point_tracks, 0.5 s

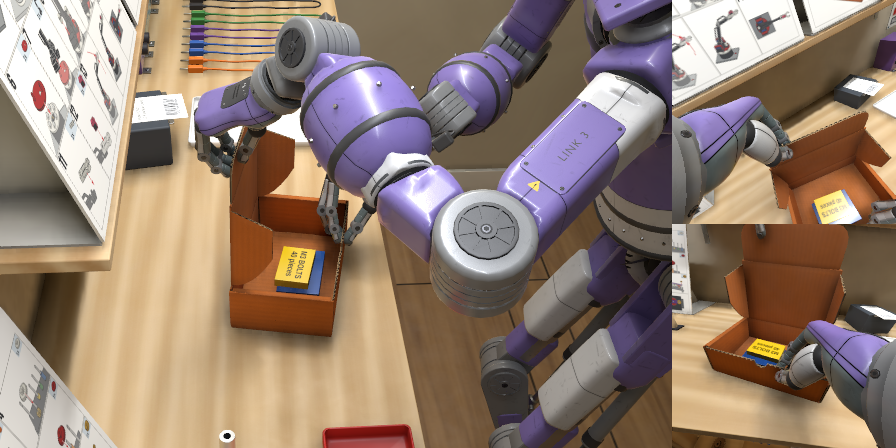R 10 15 1358, -20 97 14, -98 -20 -3, 0, tips 15 40 124, 21 53 125, 4 53 125, -13 52 122. L -124 -87 1181, -1 60 80, 99 10 -6, 0, tips 15 -39 124, 20 -51 126, 4 -52 124, -13 -51 122. Base. Camera 909, 4 -78 -62
0: (359.6, 150.4, 1.340)
1: (349.4, 235.2, 1.358)
2: (335.5, 232.4, 1.357)
3: (0.015, 0.040, 0.124)
4: (0.021, 0.053, 0.125)
5: (0.004, 0.053, 0.125)
6: (-0.013, 0.052, 0.122)
10: (226.4, 82.5, 1.085)
11: (242.1, 153.1, 1.181)
12: (226.1, 151.6, 1.182)
13: (0.015, -0.039, 0.124)
14: (0.020, -0.051, 0.126)
15: (0.004, -0.052, 0.124)
16: (-0.013, -0.051, 0.122)
base: (0.000, 0.000, 0.000)

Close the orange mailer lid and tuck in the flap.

0: (360.1, 154.2, 1.344)
1: (350.7, 238.6, 1.363)
2: (336.8, 235.9, 1.362)
3: (0.018, 0.066, 0.111)
4: (0.020, 0.039, 0.118)
5: (0.004, 0.045, 0.121)
6: (-0.012, 0.048, 0.120)
10: (249.6, 86.7, 1.085)
11: (248.3, 155.7, 1.182)
12: (232.3, 152.0, 1.181)
13: (0.018, -0.066, 0.111)
14: (0.019, -0.034, 0.118)
15: (0.004, -0.047, 0.121)
16: (-0.012, -0.046, 0.120)
